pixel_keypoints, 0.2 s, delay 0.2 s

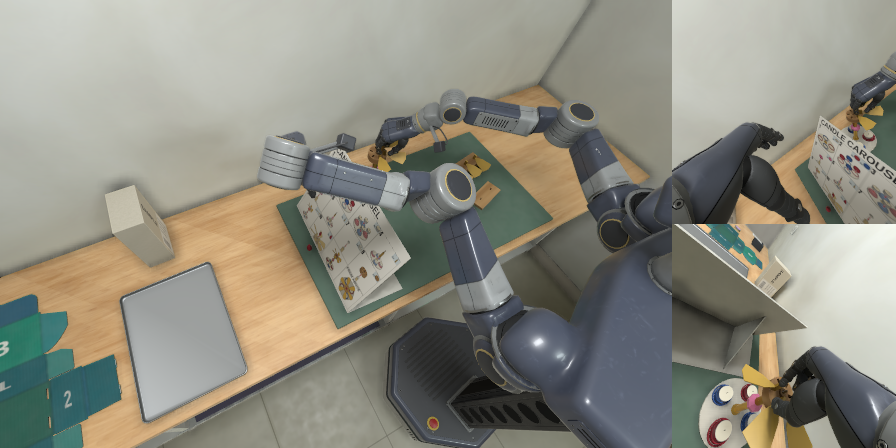R 153 -222 1023, -17 36 92, -98 -8 -16, 8, tips 15 31 124, 15 63 126, 6 44 74, -10 40 66, -21 39 60. L -66 -118 723, 13 37 92, 27 88 -39, 96, tips 15 12 123, 21 -106 124, 4 -106 125, -13 -107 122, -28 -104 102. Base. Camera 981, 4 -51 -86

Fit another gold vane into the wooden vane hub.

R562354500555391500543390499t500500500i499501501m500500500r500500499l500500500 L455368500475451500463386500
